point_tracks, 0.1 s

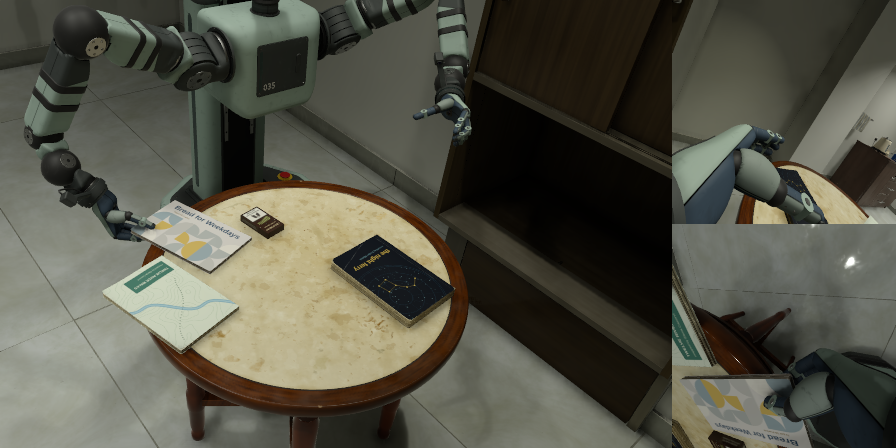R -372 14 1226, 97 22 2, -19 77 61, 8, tips 13 26 105, 18 46 106, 4 47 105, -10 45 102. L 205 -202 1251, -70 49 -52, -71 -43 55, 81, tips 13 10 103, 18 -89 104, 3 -89 105, -11 -90 102. Camera 1340, 10 -79 -61
0: (88.8, 216.6, 1.224)
1: (148.1, 224.7, 1.218)
2: (148.1, 235.4, 1.235)
3: (0.013, 0.026, 0.105)
4: (0.018, 0.046, 0.106)
5: (0.004, 0.047, 0.105)
6: (-0.010, 0.045, 0.102)
10: (470.5, 100.9, 1.314)
11: (416.5, 115.3, 1.279)
12: (456.5, 132.2, 1.223)
13: (0.013, 0.010, 0.103)
14: (0.018, -0.089, 0.104)
15: (0.003, -0.089, 0.105)
16: (-0.011, -0.090, 0.102)

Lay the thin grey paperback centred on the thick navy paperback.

0: (88.8, 216.8, 1.224)
1: (148.1, 225.6, 1.219)
2: (148.0, 234.9, 1.234)
3: (0.013, 0.028, 0.104)
4: (0.018, 0.041, 0.105)
5: (0.004, 0.044, 0.105)
6: (-0.010, 0.043, 0.102)
10: (470.6, 101.0, 1.314)
11: (416.6, 115.4, 1.279)
12: (456.5, 132.3, 1.223)
